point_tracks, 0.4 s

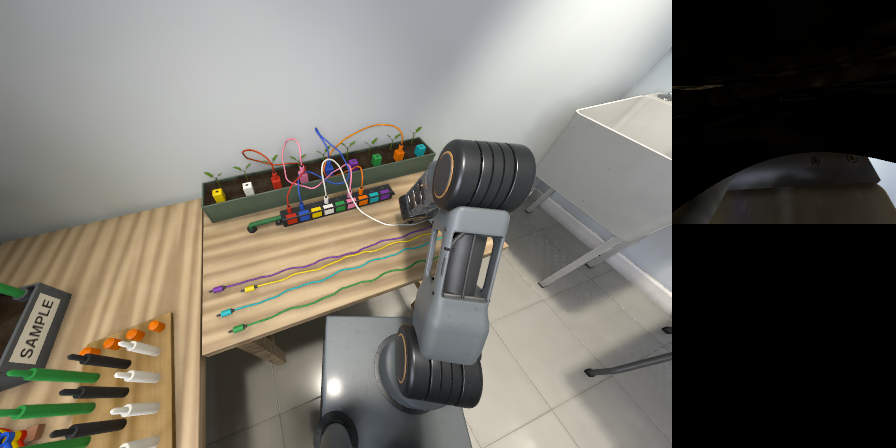R 369 -49 765, 79 0 62, -43 -72 54, 13. Base. Head 1 53. Camera 603, 0 -60 -80
0: (424.1, 207.1, 0.691)
1: (446.5, 211.9, 0.756)
2: (439.8, 205.2, 0.774)
base: (0.000, 0.000, 0.000)
head: (0.017, 0.924)

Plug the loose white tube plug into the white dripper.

0: (424.5, 198.1, 0.660)
1: (446.1, 202.8, 0.730)
2: (441.9, 198.7, 0.741)
